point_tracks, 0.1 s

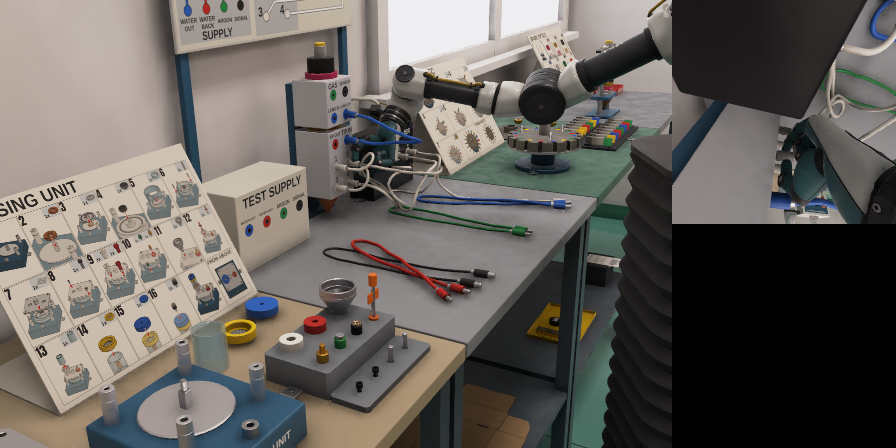R 34 -132 1599, -79 35 -51, 26 93 24, 0, tips 12 36 105, 19 57 108, 7 44 62, -10 44 56, -22 42 50. Base. Camera 548, -4 -94 -34
0: (390.0, 148.3, 1.660)
1: (349.1, 159.9, 1.597)
2: (351.4, 168.4, 1.602)
3: (0.012, 0.036, 0.105)
4: (0.019, 0.057, 0.108)
5: (0.007, 0.044, 0.062)
6: (-0.010, 0.044, 0.056)
7: (-0.022, 0.042, 0.050)
base: (0.000, 0.000, 0.000)

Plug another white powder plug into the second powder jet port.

0: (386.3, 146.0, 1.664)
1: (345.3, 157.9, 1.601)
2: (347.7, 166.3, 1.605)
3: (0.021, 0.059, 0.090)
4: (0.023, 0.034, 0.091)
5: (0.007, 0.045, 0.063)
6: (-0.010, 0.044, 0.055)
